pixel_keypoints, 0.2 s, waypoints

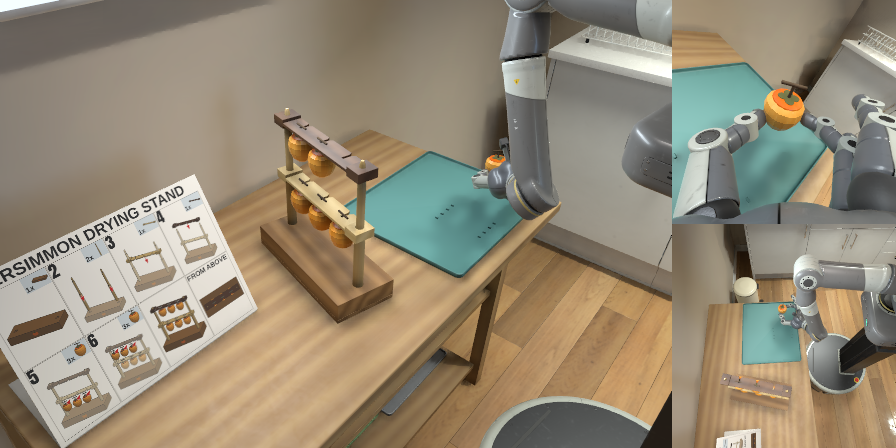R 408 -132 1404, 4 -26 96, 96 -26 -11, 45, tips 0 -35 176, 30 97 176, 0 32 178, -30 100 175. Camera 1622, 1 -81 -58

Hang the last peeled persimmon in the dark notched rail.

R659421501632415498651404503t500507498i500498501m500488497r500500500
